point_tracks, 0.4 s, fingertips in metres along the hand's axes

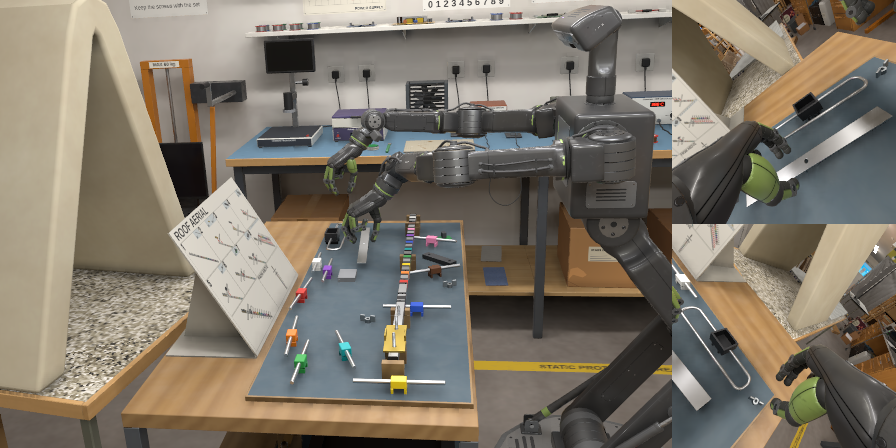R 19 -102 2103, 5 95 30, -97 11 -19, 25, tips 15 27 125, 23 66 126, 6 67 125, -10 40 66, -21 39 60. L 74 36 1904, 5 95 31, 100 -2 -9, 36, tips 15 -21 124, 24 -72 126, 7 -73 125, -10 -40 66, -21 -39 59. Base. Camera 683, -5 -95 -31
0: (339.7, 149.1, 2.067)
1: (348.9, 187.9, 2.108)
2: (334.2, 189.4, 2.099)
3 thumb: (0.015, 0.027, 0.125)
4 index: (0.023, 0.066, 0.126)
5 middle: (0.006, 0.067, 0.125)
6 ring: (-0.010, 0.040, 0.066)
7 little: (-0.021, 0.039, 0.060)
10: (360.7, 193.7, 1.866)
11: (372.8, 236.2, 1.901)
12: (351.9, 236.6, 1.906)
13 thumb: (0.015, -0.021, 0.124)
14 index: (0.024, -0.072, 0.126)
15 middle: (0.007, -0.073, 0.125)
16 ring: (-0.010, -0.040, 0.066)
17 little: (-0.021, -0.039, 0.059)
base: (0.000, 0.000, 0.000)

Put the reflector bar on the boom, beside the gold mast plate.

0: (339.7, 149.1, 2.067)
1: (348.9, 188.0, 2.108)
2: (334.2, 189.5, 2.099)
4 index: (0.023, 0.067, 0.126)
7 little: (-0.021, 0.039, 0.059)
10: (360.8, 200.9, 1.870)
11: (373.2, 243.0, 1.906)
12: (352.3, 243.6, 1.911)
13 thumb: (0.015, -0.021, 0.125)
14 index: (0.024, -0.073, 0.126)
